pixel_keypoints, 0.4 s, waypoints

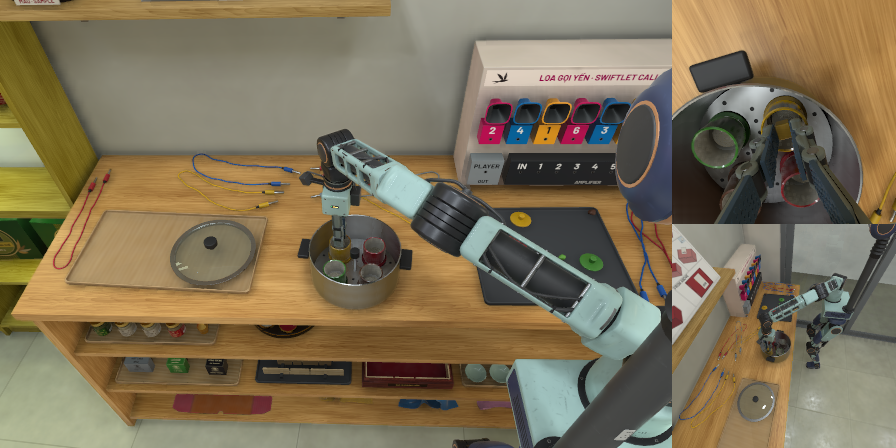R 10 30 1220, 3 68 74, 17 -73 66, 17. Base. Camera 1006, -3 -68 -73

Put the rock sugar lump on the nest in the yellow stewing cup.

R502466500501528496504505504
